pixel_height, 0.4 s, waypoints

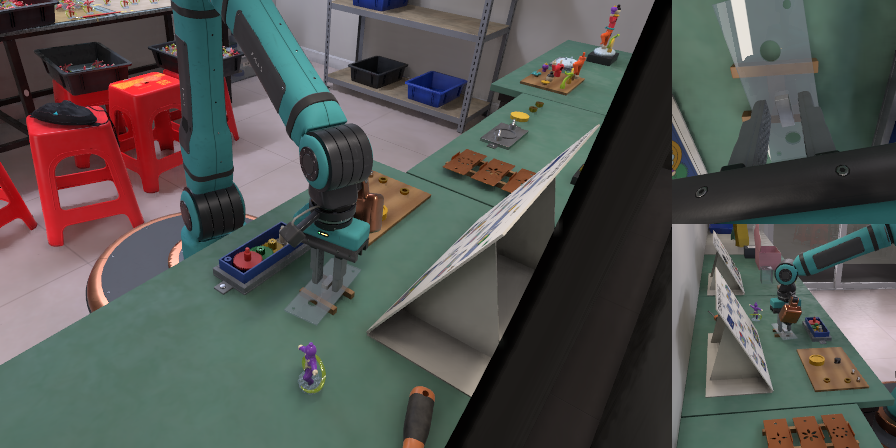R 20 540 619, 0 100 0, -88 0 48, 26. Camera 570, 4 57 82, 100 -6 0

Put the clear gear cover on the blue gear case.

R327278029500500500474
